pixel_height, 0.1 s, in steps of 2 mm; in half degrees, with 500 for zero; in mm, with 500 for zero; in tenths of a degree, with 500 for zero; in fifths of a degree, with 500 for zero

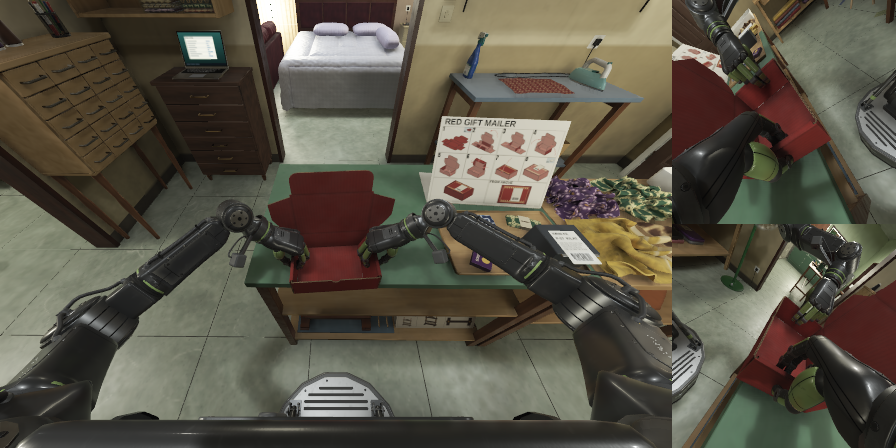R 106 550 338, -15 99 0, -99 -15 -2, 20, tips 16 29 123, 24 63 125, 7 64 125, -10 41 63, -21 40 56. L -121 558 335, -1 100 1, -100 -1 -7, 4, tips 15 -40 123, 23 -59 125, 7 -59 125, -10 -43 56, -22 -42 51. Base. Head 0 49. Camera 1402, 0 75 66, 100 0 0

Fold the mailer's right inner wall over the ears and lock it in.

R373260426500500514483t500505500i499495499m500494498r500500500l500500500 L292264420499500501497t503478489i498510497m499508497r500500500l500500500 B500500500
